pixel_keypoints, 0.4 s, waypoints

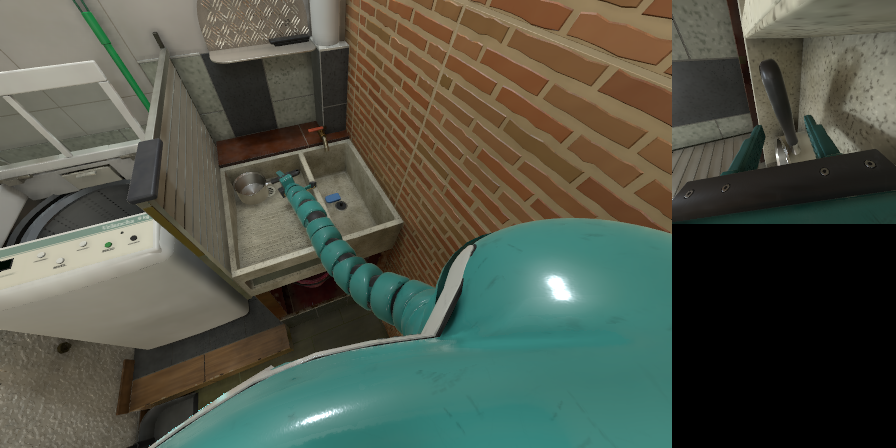R -229 -191 962, -49 -49 72, 29 69 67, 55. Camera 849, 0 -56 -83

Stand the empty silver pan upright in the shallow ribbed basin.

R457437399443412423453442423
